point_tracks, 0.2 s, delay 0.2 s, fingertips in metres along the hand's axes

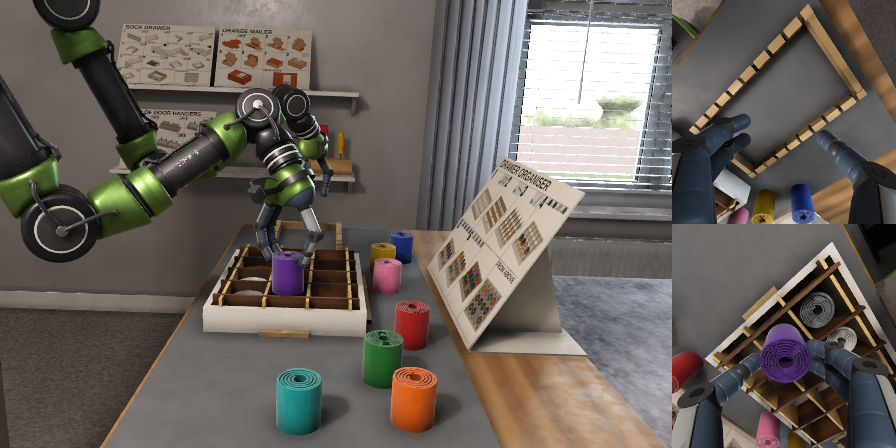R -80 52 981, -4 97 25, -82 -17 54, 47, tips 0 -32 145, 12 32 146, -12 33 147. L -64 -78 1464, -3 97 24, 73 -14 67, 72, tips 0 45 146, 12 -44 147, -12 -44 147. Base. Camera 415, 4 -97 -24
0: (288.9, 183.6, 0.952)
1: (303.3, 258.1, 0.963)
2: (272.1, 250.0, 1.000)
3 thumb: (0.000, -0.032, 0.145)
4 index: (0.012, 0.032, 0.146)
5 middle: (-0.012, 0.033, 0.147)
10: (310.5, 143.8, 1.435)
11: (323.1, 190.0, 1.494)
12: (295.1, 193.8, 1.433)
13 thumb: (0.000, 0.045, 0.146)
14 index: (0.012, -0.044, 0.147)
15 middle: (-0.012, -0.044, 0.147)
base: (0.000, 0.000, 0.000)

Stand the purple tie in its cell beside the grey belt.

0: (288.7, 206.6, 0.960)
1: (299.1, 279.1, 0.977)
2: (275.1, 272.0, 1.005)
3 thumb: (0.000, -0.015, 0.141)
4 index: (0.012, 0.017, 0.143)
5 middle: (-0.012, 0.017, 0.144)
10: (310.5, 143.8, 1.435)
11: (323.1, 190.0, 1.494)
12: (295.0, 193.8, 1.432)
14 index: (0.012, -0.045, 0.147)
15 middle: (-0.012, -0.045, 0.147)
